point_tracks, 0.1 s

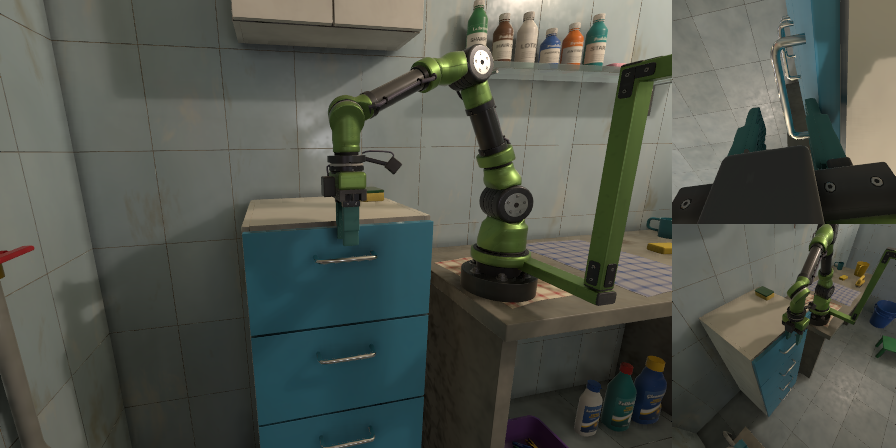R 22 22 606, 2 98 22, -21 -21 96, 41. Camera 337, -2 -97 -22
0: (345.6, 171.6, 0.580)
1: (350.3, 238.7, 0.576)
2: (342.6, 230.9, 0.635)

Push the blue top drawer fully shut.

0: (346.4, 170.7, 0.573)
1: (351.1, 238.7, 0.571)
2: (343.2, 230.4, 0.630)
